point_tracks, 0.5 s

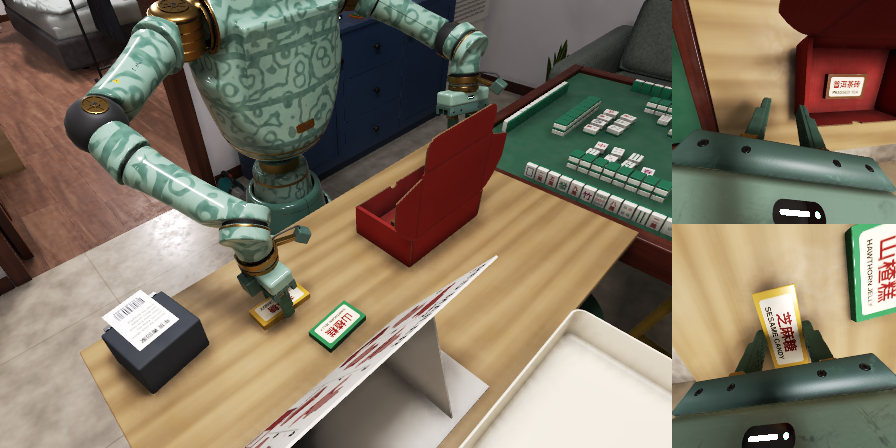R -109 147 830, 16 69 71, 68 45 -58, 50. L 288 -187 1012, 8 90 44, -87 27 -40, 36. Base. Camera 1442, -5 -76 -65
0: (259.9, 261.0, 0.745)
1: (266.8, 290.7, 0.850)
2: (289.1, 310.8, 0.810)
10: (462.3, 88.7, 0.960)
11: (450.4, 144.6, 1.001)
12: (468.8, 139.8, 1.024)
base: (0.000, 0.000, 0.000)

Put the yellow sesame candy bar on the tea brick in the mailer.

0: (274.4, 221.4, 0.723)
1: (280.3, 257.3, 0.828)
2: (302.6, 275.7, 0.789)
10: (462.2, 88.6, 0.960)
11: (450.4, 144.6, 1.001)
12: (468.8, 139.8, 1.024)
